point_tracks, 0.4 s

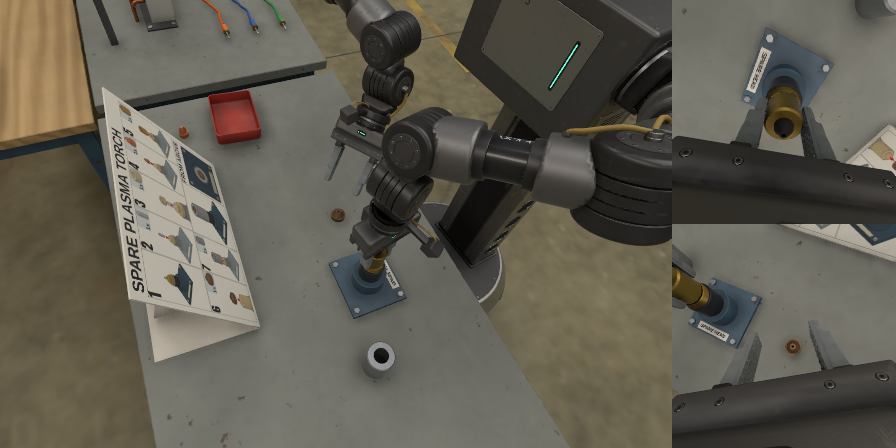R 15 -85 833, -39 86 34, -85 -47 22, 56. L 74 58 762, -8 54 84, -81 46 -37, 38. Camera 1629, 8 -54 -84
0: (367.2, 125.5, 0.793)
1: (358.8, 189.7, 0.825)
2: (326.4, 172.7, 0.841)
10: (387.1, 219.0, 0.661)
11: (362.8, 262.1, 0.751)
12: (387.0, 247.0, 0.772)

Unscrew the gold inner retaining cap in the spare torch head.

0: (366.9, 125.6, 0.793)
1: (358.6, 189.8, 0.825)
2: (326.2, 172.7, 0.842)
10: (386.6, 219.0, 0.661)
11: (374.5, 259.0, 0.757)
12: (374.8, 249.5, 0.767)
